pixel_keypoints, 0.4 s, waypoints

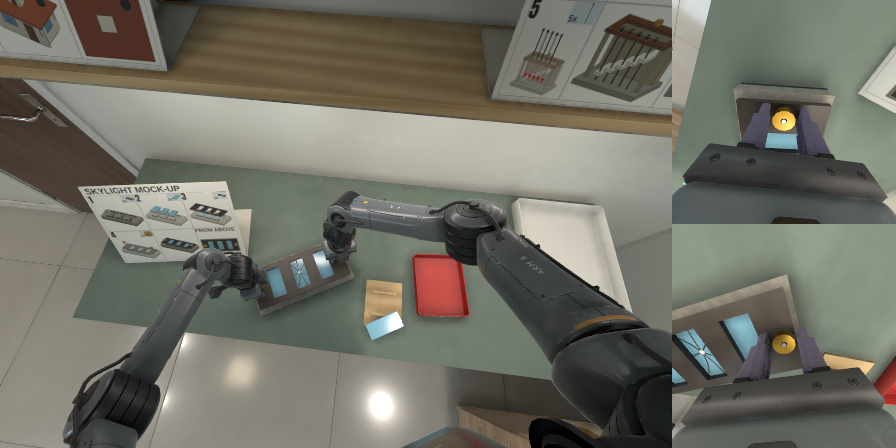R 9 103 934, 0 40 92, 96 -27 12, 39. L -242 198 895, -1 39 92, -26 -89 38, 39. Base. Camera 977, 0 -40 -92

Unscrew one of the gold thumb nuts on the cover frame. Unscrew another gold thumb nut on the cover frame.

R502528500494539511509554490 L411581499428582498415605501 B500500500
